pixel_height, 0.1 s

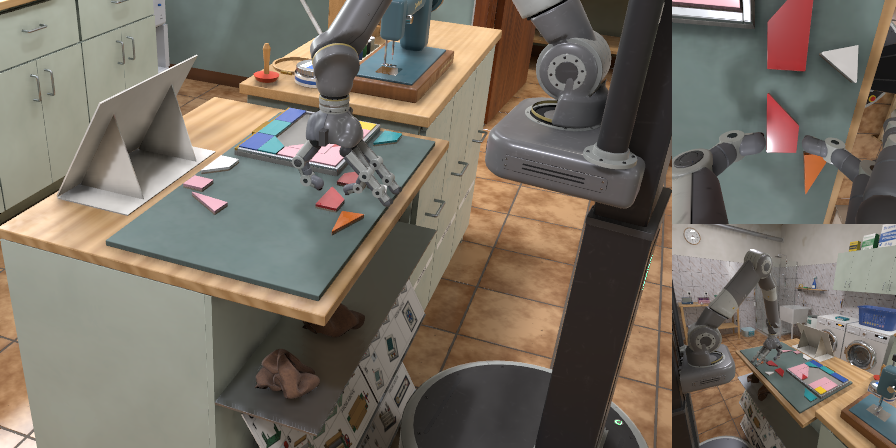R 31 713 1462, 4 100 -2, 93 -4 -36, 43, tips 0 -35 158, 30 124 157, 0 32 160, -30 124 157. Base. Camera 756, 2 48 88, 100 -5 0

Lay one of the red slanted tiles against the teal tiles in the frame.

R332191039500500500499t500500500i500499500m500500500r500500501 B500500500
